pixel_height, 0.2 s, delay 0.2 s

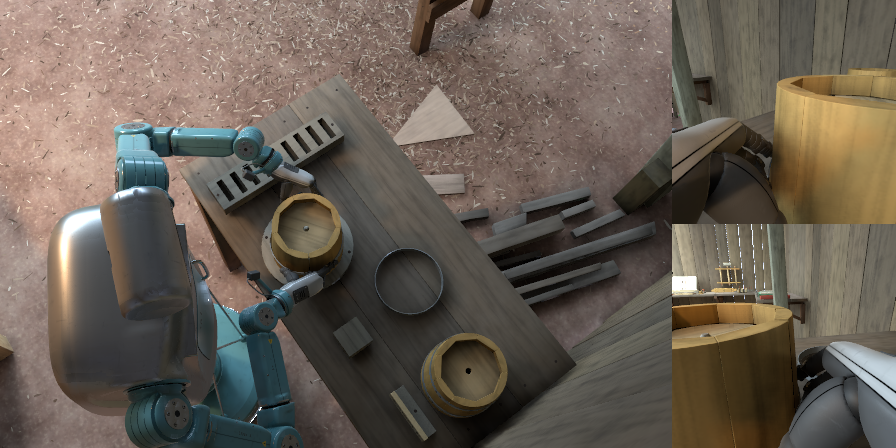R -37 1612 494, 4 71 71, 98 -15 9, 81, tips 12 -18 120, 15 111 122, 6 44 75. L -50 1618 639, 18 71 -68, -98 16 -9, 80, tips 12 18 120, 15 -110 122, 6 -43 74. Base. Camera 1683, 2 94 35, 100 -2 0

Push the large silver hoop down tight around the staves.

R308262070500499510485t516527507i504479506m500500500 L304214066497501511485t516479506i506519506m500500500 B500500500
